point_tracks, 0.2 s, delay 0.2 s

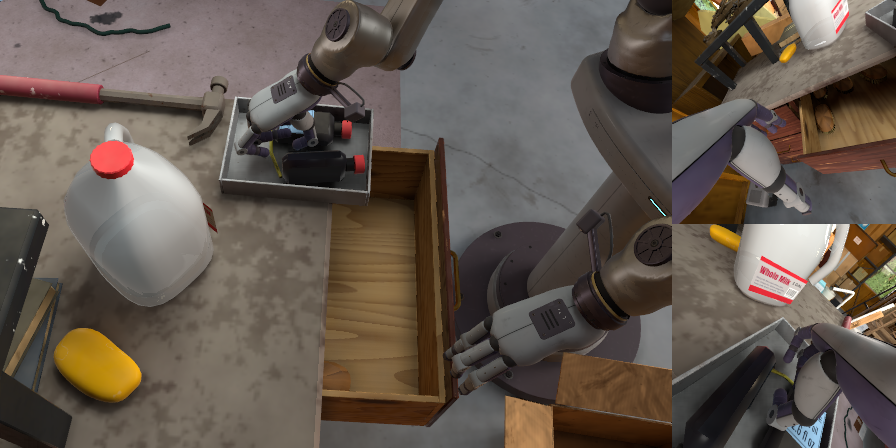R -94 -118 982, -5 49 87, -97 17 -15, 18, tips 17 21 117, 25 76 114, 6 36 98, -11 31 88. L 210 159 770, -6 49 87, 95 -25 20, 106, tips 17 12 136, 28 -115 137, 6 -116 138, -18 -116 134. Camera 1054, 6 -49 -87
0: (274.9, 102.0, 0.878)
1: (289.4, 149.1, 0.985)
2: (266.2, 152.6, 0.979)
3: (0.017, 0.021, 0.117)
4: (0.025, 0.076, 0.114)
5: (0.006, 0.036, 0.098)
6: (-0.011, 0.031, 0.088)
10: (530.0, 313.2, 0.666)
11: (541.2, 332.6, 0.783)
12: (454.2, 361.4, 0.758)
13: (0.017, 0.012, 0.136)
14: (0.028, -0.115, 0.137)
15: (0.006, -0.116, 0.138)
16: (-0.018, -0.116, 0.134)

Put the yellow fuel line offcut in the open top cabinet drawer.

0: (269.6, 107.0, 0.878)
1: (281.2, 154.1, 0.984)
2: (264.6, 155.9, 0.981)
3: (0.017, 0.029, 0.114)
4: (0.025, 0.069, 0.114)
5: (0.005, 0.036, 0.098)
10: (530.0, 313.3, 0.666)
11: (541.3, 332.6, 0.783)
12: (454.2, 361.4, 0.758)
